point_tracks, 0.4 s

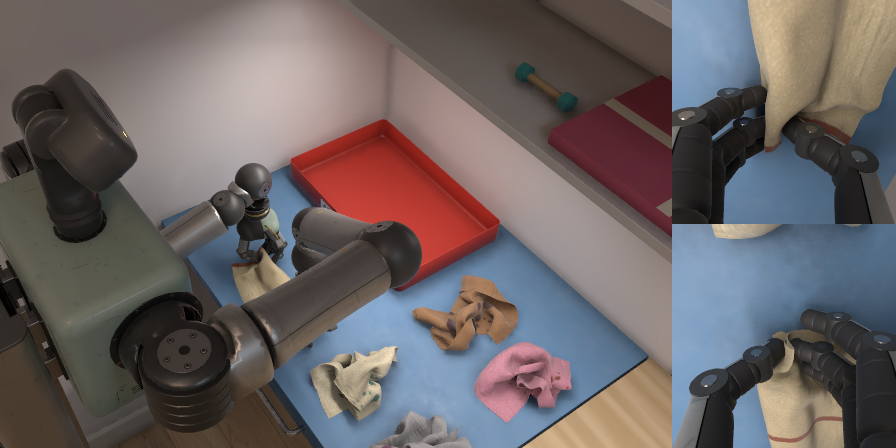R -49 222 1620, -1 69 73, -86 37 -36, 0, tips 0 -7 143, 23 22 147, 0 10 144, -23 22 146. L -173 73 1758, -1 69 72, -85 38 -37, 0, tips 0 6 142, 23 -22 147, 0 -11 144, -23 -21 146. Base. Camera 1349, 1 -69 -73
0: (311.3, 293.0, 1.533)
1: (315.8, 326.6, 1.624)
2: (307.6, 330.5, 1.616)
3: (0.000, -0.007, 0.143)
4: (0.023, 0.022, 0.147)
5: (0.000, 0.010, 0.144)
6: (-0.023, 0.022, 0.146)
10: (255.7, 218.6, 1.671)
11: (255.0, 256.8, 1.754)
12: (262.8, 253.4, 1.762)
13: (0.000, 0.006, 0.142)
14: (0.023, -0.022, 0.147)
15: (0.000, -0.011, 0.144)
16: (-0.023, -0.021, 0.146)
base: (0.000, 0.000, 0.000)

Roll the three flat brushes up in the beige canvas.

0: (311.3, 292.5, 1.529)
1: (316.1, 325.6, 1.621)
2: (307.8, 329.6, 1.614)
3: (0.000, 0.001, 0.139)
5: (0.000, 0.001, 0.140)
10: (255.2, 217.9, 1.668)
11: (254.9, 255.8, 1.752)
12: (262.8, 252.4, 1.759)
13: (0.000, 0.000, 0.139)
14: (0.023, -0.021, 0.147)
15: (0.000, -0.004, 0.141)
16: (-0.023, -0.021, 0.145)
